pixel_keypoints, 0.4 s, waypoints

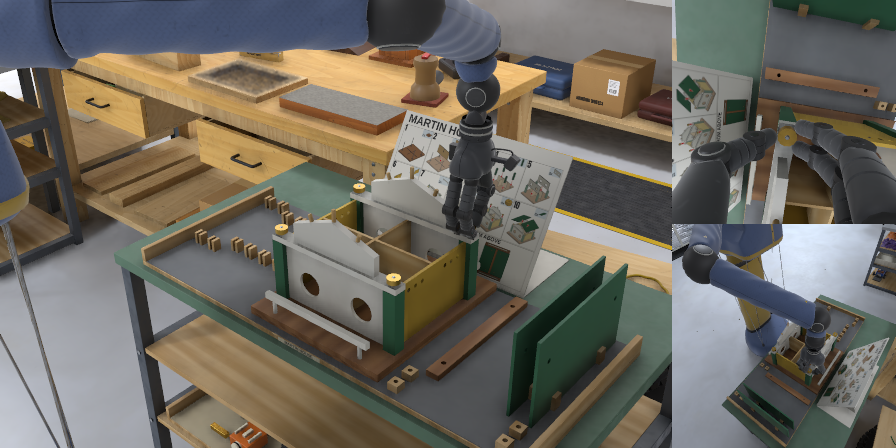R 258 -3 1581, 3 88 48, -59 40 -70, 21, tips 0 -21 176, 15 23 178, -15 22 178. Base. Camera 968, -3 -87 -49

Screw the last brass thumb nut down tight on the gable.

R634410500628487504635503497t500501501i500498500m500498500 B500500500
